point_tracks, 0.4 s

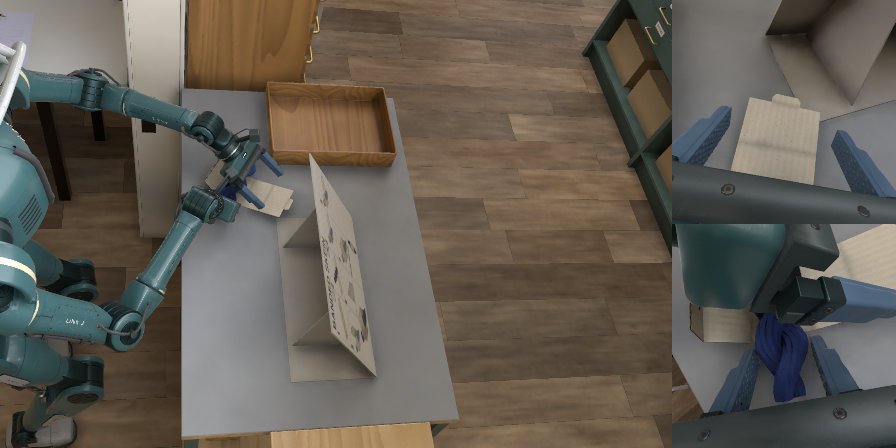R -272 -51 1694, 9 -5 99, 91 40 -6, 53. L -164 -89 1703, 63 64 43, -36 74 -56, 101. Base. Camera 1448, 19 -53 -83
0: (209.8, 203.1, 1.574)
1: (209.3, 195.8, 1.696)
2: (236.5, 207.9, 1.692)
10: (233.5, 153.1, 1.651)
11: (257.2, 204.7, 1.669)
12: (278.0, 169.3, 1.737)
base: (0.000, 0.000, 0.000)

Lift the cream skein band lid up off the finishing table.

0: (209.7, 204.1, 1.578)
1: (210.6, 198.4, 1.700)
2: (234.1, 208.8, 1.696)
10: (246.7, 158.8, 1.646)
11: (261.4, 212.1, 1.684)
12: (281.9, 176.5, 1.751)
